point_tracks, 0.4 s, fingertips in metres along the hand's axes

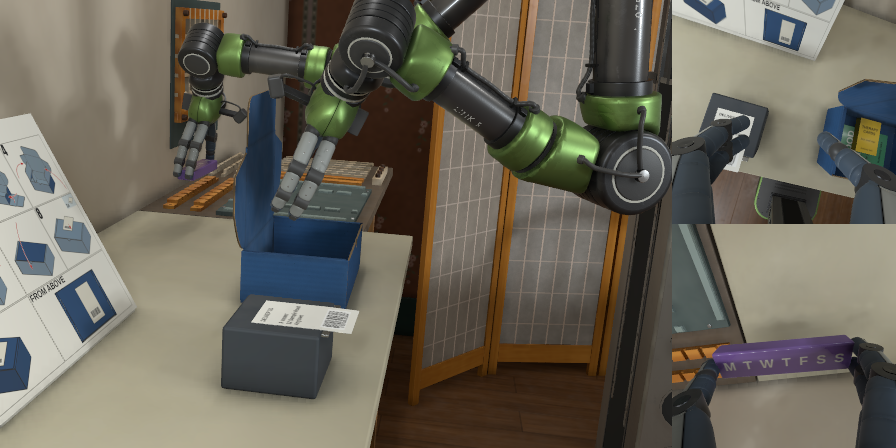R -270 -115 1582, -19 95 26, -17 22 -96, 126, tips 0 -78 143, 12 76 145, -12 76 145. L -57 -39 1010, -45 85 26, -3 -31 95, 73, tips 0 46 145, 12 -45 147, -12 -45 146. Base. Camera 1209, 6 -97 -24
0: (205.7, 103.0, 1.551)
1: (208.4, 158.3, 1.652)
2: (183.1, 169.9, 1.512)
3 thumb: (0.000, -0.078, 0.143)
4 index: (0.012, 0.076, 0.145)
5 middle: (-0.012, 0.076, 0.145)
10: (332.1, 105.7, 0.979)
11: (289.5, 182.1, 1.055)
12: (287.9, 202.5, 0.966)
13 thumb: (0.000, 0.046, 0.145)
14 index: (0.012, -0.045, 0.147)
15 middle: (-0.012, -0.045, 0.146)
base: (0.000, 0.000, 0.000)

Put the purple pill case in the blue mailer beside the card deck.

0: (209.3, 100.9, 1.550)
1: (211.3, 156.4, 1.649)
2: (186.8, 167.6, 1.512)
3 thumb: (0.000, -0.061, 0.149)
4 index: (0.012, 0.064, 0.150)
5 middle: (-0.012, 0.060, 0.150)
10: (338.5, 103.4, 0.978)
11: (295.0, 179.8, 1.054)
12: (293.9, 200.2, 0.965)
base: (-0.001, 0.000, 0.000)
